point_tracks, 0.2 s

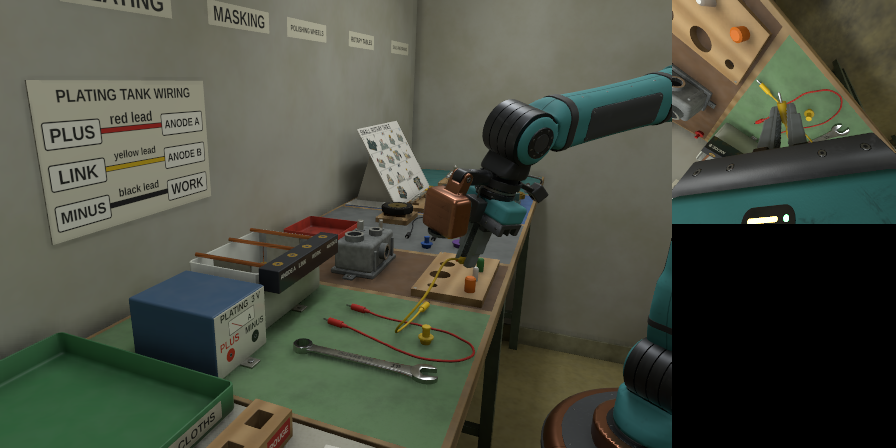R 223 57 852, -24 87 42, 49 49 -73, 10. Camera 415, 0 -96 -27
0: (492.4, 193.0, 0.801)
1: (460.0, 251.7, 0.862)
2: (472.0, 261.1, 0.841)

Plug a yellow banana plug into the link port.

0: (482.4, 182.5, 0.765)
1: (434.3, 233.2, 0.834)
2: (437.7, 241.1, 0.818)
